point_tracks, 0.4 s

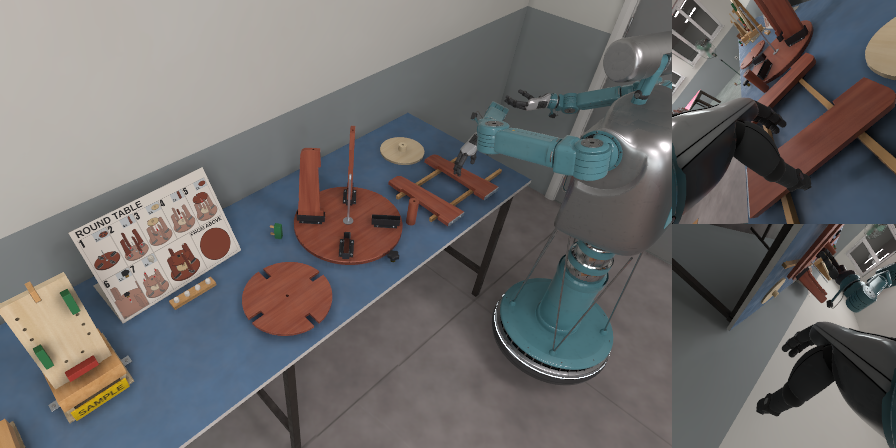R 759 -544 2103, -68 -54 50, -73 47 -49, 84, tips 15 -3 124, 21 96 126, 4 96 125. L 491 -219 1883, -2 72 70, 73 -47 50, 83, tips 15 2 125, 22 -96 125, 4 -96 126. Base. Camera 1216, 2 -72 -70
0: (538.6, 107.1, 2.044)
1: (520.4, 90.9, 2.129)
2: (506.8, 99.3, 2.078)
3: (0.015, -0.003, 0.124)
4: (0.021, 0.096, 0.126)
5: (0.004, 0.096, 0.125)
10: (470.5, 139.1, 1.800)
11: (471.9, 159.9, 1.909)
12: (455.8, 171.1, 1.857)
13: (0.015, 0.002, 0.125)
14: (0.022, -0.096, 0.125)
15: (0.004, -0.096, 0.126)
base: (0.000, 0.000, 0.000)

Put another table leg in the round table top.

4: (0.021, 0.097, 0.126)
10: (469.3, 143.9, 1.814)
11: (470.9, 164.3, 1.923)
12: (454.8, 175.6, 1.871)
13: (0.015, 0.003, 0.125)
